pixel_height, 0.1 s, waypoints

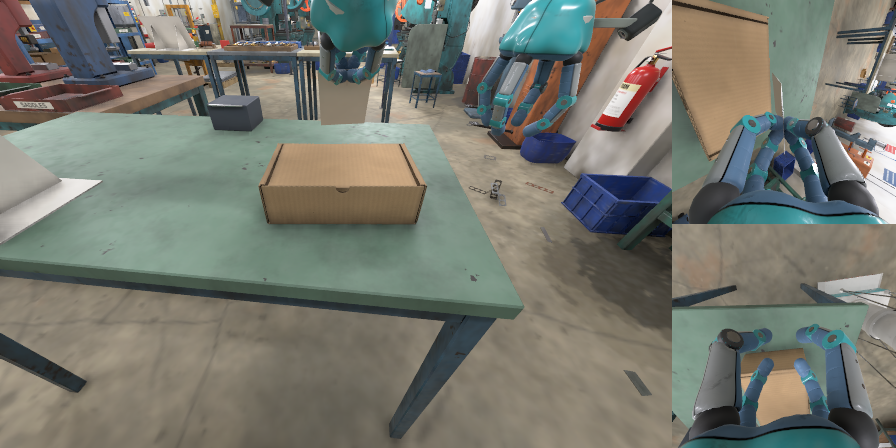R 240 112 354, 1 100 0, -80 1 -60, 39, tips 0 -26 123, 27 0 123, 0 26 123, -26 0 123. L 15 54 381, -3 70 71, -72 -51 47, 0, tips 0 6 123, 8 0 121, 0 -7 122, -7 0 122. Base. Head 0 40. Camera 268, 0 64 77, 100 0 0

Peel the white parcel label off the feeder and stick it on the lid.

R510121155499500500499t500500500i500500500m500500500r500500500 L364069213500504500500t500494497i494500497m500510494r509500495 B497498521 E498500
